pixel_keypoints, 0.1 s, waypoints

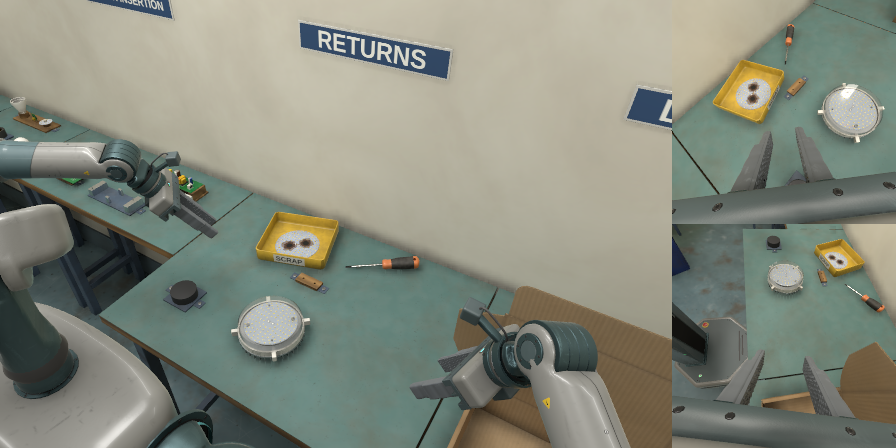R 156 246 798, -38 37 85, 73 -43 52, 60. L -303 5 1196, 56 52 64, 27 62 -74, 36. Base. Camera 968, -1 -78 -63

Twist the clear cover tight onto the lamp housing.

R643714500581750500611705500 L335460501375512501372491501 B500499500
